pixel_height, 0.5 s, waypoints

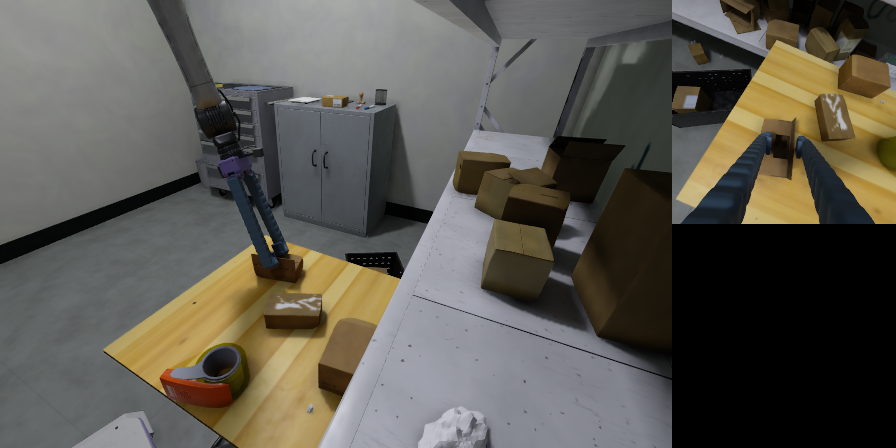R -179 535 757, 33 93 -18, -22 -11 -97, 56. Camera 620, 1 49 87, 100 -1 0

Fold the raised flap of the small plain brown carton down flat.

R275253082495500501487
